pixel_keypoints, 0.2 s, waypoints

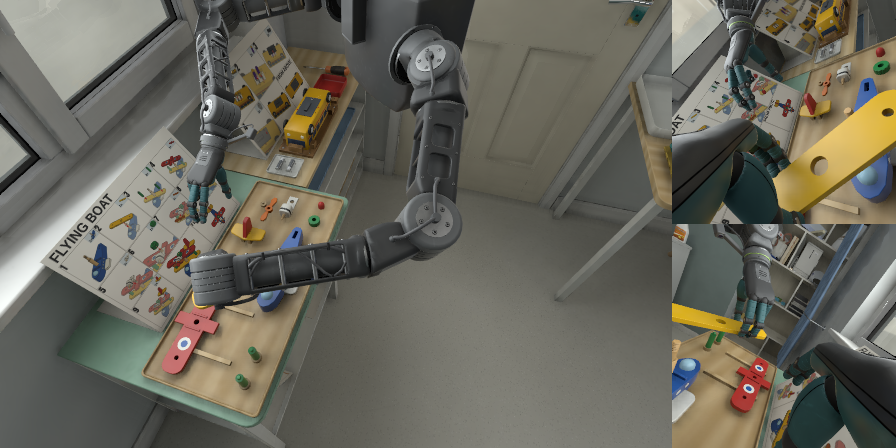R -299 -45 912, 0 82 57, -34 53 -78, 96, tips 15 -12 123, 23 106 124, 6 106 125, -10 41 66. L -235 133 785, -10 65 75, 41 71 -56, 47, tips 15 -16 124, 23 -78 125, 6 -78 125, -10 -43 56. Base. Camera 867, -3 -59 -81

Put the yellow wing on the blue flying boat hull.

R369405500t500500500i499500500m500500500r500500500 L387524512396588518394559509t502477495i499512498m500510498r500500500 B500500500
